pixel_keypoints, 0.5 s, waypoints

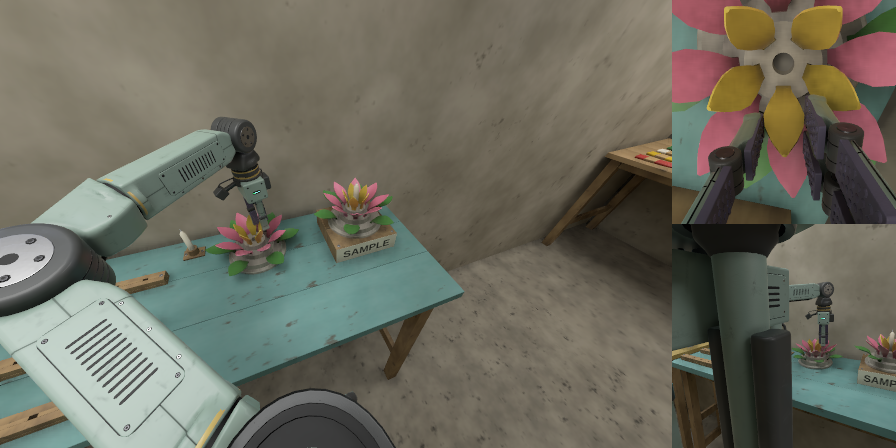R -215 -10 648, 2 74 67, -59 -53 61, 27. Base. Camera 1349, 0 -76 -65

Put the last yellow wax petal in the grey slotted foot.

R414444505430504500422488508 B500500500
